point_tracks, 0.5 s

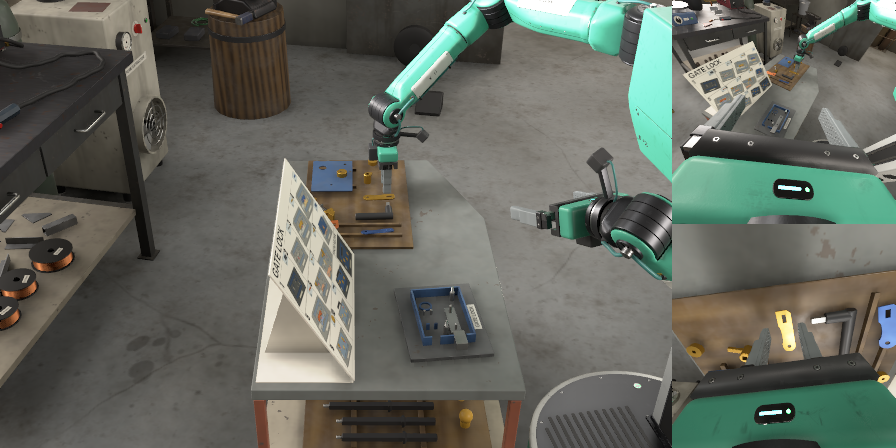R 129 -104 2132, 2 83 55, 4 55 -83, 41. L 335 -29 1297, -39 -16 91, 91 -20 36, 110. Base. Camera 1152, -1 -83 -56
0: (385.5, 141.4, 2.066)
1: (384.0, 176.7, 2.158)
2: (386.2, 188.7, 2.107)
10: (600.8, 216.1, 1.188)
11: (582.0, 196.8, 1.320)
12: (514.1, 213.0, 1.274)
base: (0.000, 0.000, 0.000)

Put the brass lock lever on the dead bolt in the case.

0: (386.0, 148.2, 2.075)
1: (384.3, 183.0, 2.166)
2: (386.6, 195.2, 2.116)
10: (601.2, 216.3, 1.188)
11: (582.3, 196.9, 1.320)
12: (514.4, 213.0, 1.274)
